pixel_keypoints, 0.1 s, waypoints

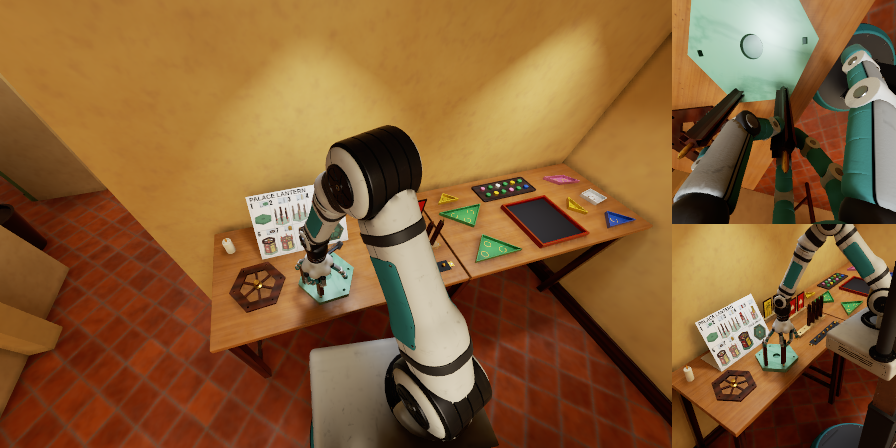R -60 197 893, 0 65 76, -21 75 -63, 7, tips 0 -12 145, 90 -29 145, 7 9 146, -7 9 146, -90 -29 145. Base. Camera 1816, 0 -65 -76

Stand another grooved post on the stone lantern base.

R480555503483578499481584506t500522485i500500500m487483486r512483486l500500500 B500500500
